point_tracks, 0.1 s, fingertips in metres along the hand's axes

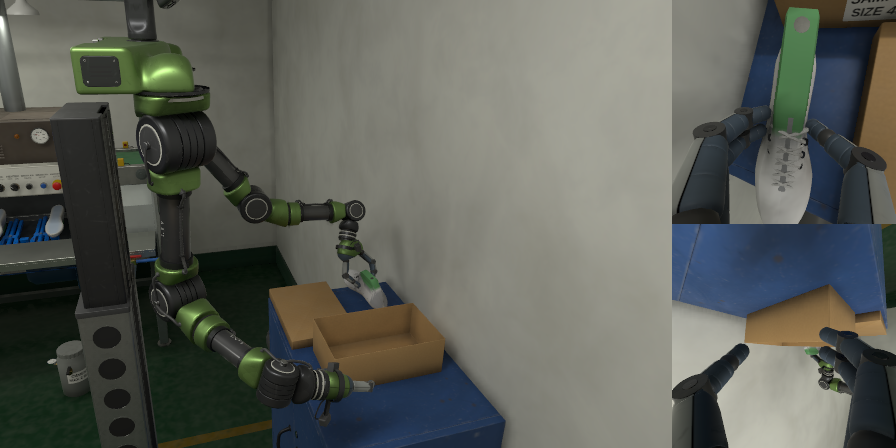R 34 366 1172, 38 21 90, -92 -4 40, 78, tips 0 -48 146, 12 47 147, -12 47 146. L 100 188 1702, 47 88 2, -85 45 -28, 39, tips 0 32 144, 12 -22 146, -12 -26 146. Camera 1803, 2 -93 -37
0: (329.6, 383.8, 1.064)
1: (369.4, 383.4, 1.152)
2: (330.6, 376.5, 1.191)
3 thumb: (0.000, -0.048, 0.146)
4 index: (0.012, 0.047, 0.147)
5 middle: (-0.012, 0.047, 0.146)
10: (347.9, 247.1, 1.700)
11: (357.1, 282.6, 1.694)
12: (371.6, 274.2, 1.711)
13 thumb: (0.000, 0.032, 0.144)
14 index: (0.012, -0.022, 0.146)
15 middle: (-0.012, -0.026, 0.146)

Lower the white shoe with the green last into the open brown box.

0: (329.3, 384.2, 1.063)
1: (369.4, 383.6, 1.152)
2: (330.3, 376.7, 1.191)
3 thumb: (0.000, -0.048, 0.145)
10: (348.2, 234.2, 1.635)
11: (361.7, 269.1, 1.638)
12: (371.7, 261.9, 1.655)
13 thumb: (0.000, 0.005, 0.136)
14 index: (0.012, -0.005, 0.141)
15 middle: (-0.012, -0.003, 0.139)
